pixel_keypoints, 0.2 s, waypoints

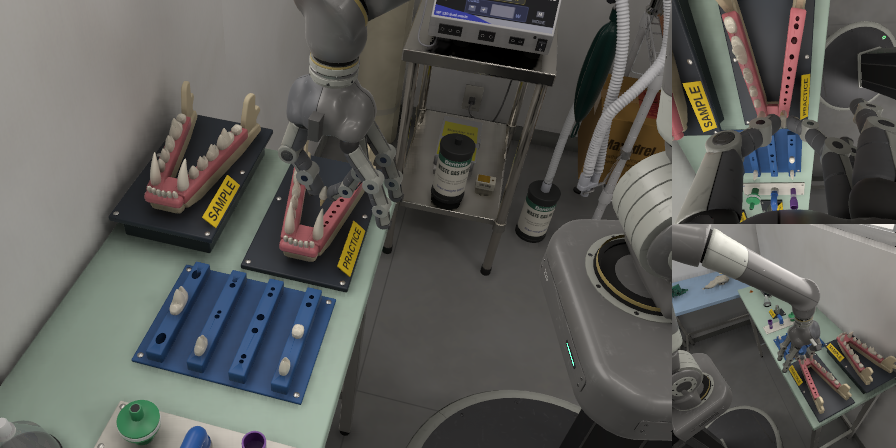R -14 -55 937, -6 72 69, 94 28 -20, 4, tips 0 -16 175, 30 95 177, 0 12 178, -30 95 176. Base. Camera 746, 5 -72 -70

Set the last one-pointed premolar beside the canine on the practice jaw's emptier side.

R489358530484459526496464524t500509496i500500500m500486494r500500500 B500500500
